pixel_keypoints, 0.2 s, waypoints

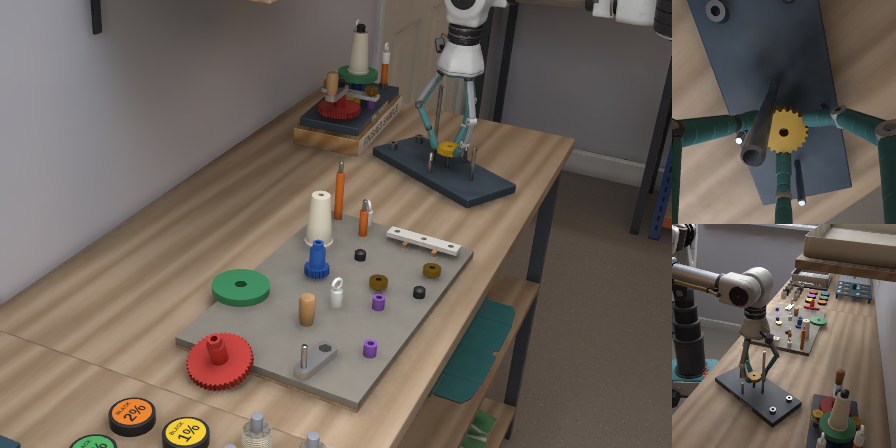R 213 -147 1736, -6 88 48, 99 12 -9, 37, tips 0 -25 198, 21 12 199, -22 12 199. Base. Camera 746, 6 -88 -47

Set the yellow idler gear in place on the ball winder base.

R619298502600386502623390503t500510497i485491495m515491495 B500500500
